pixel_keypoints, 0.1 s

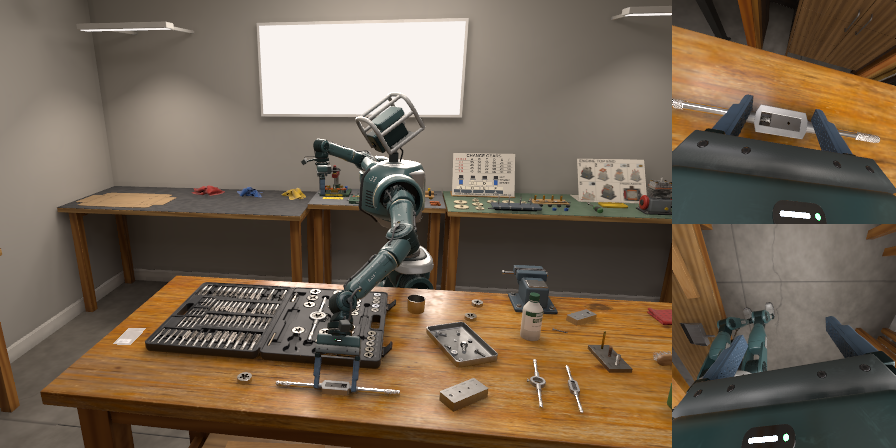R -66 -166 2314, 1 96 28, -7 -28 96, 110. L -2 401 1200, -10 92 -39, -99 -5 14, 83. Base. Camera 756, -1 -96 -29

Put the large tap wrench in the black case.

R485410500 L503666500486737498510739503
